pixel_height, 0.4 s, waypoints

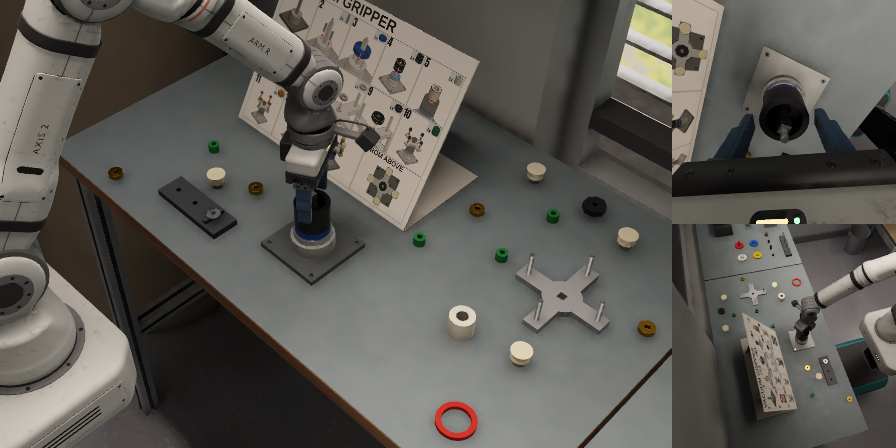R -39 959 1007, -1 100 -1, -28 -1 -96, 70. Base. Camera 1068, 0 71 70, 100 0 0

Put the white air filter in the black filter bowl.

R326185151500495500488
